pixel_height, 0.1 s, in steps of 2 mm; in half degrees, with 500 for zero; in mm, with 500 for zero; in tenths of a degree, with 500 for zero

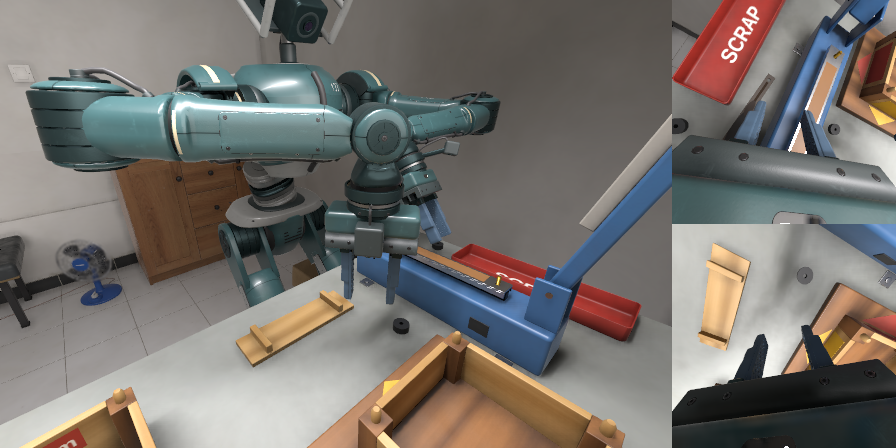R 42 255 349, -1 100 0, 98 1 -21, 46. L 190 253 524, 39 81 -44, -58 -15 -80, 47. Base. Camera 1149, -1 40 91, 100 2 0

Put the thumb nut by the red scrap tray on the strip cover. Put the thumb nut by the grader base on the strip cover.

R368290447501443501500 L439230444504488513500
